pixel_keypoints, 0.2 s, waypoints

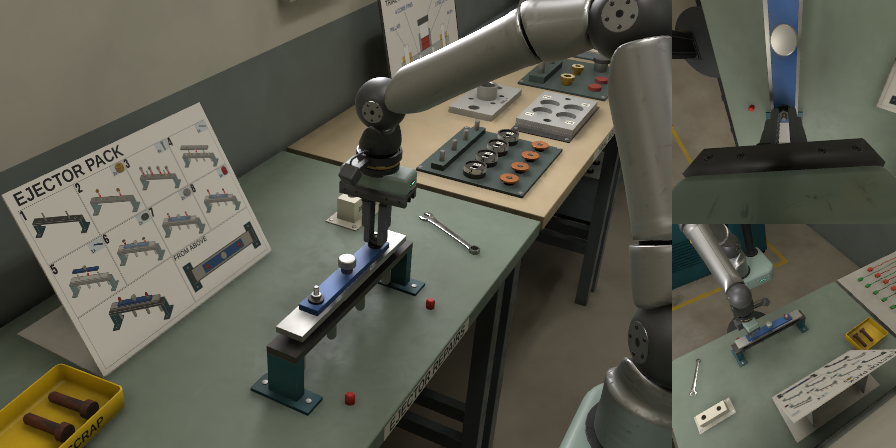R 64 18 1276, -1 86 50, -89 -24 38, 12. Camera 795, 1 -86 -50

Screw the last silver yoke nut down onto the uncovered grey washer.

R541414500541521495536508504
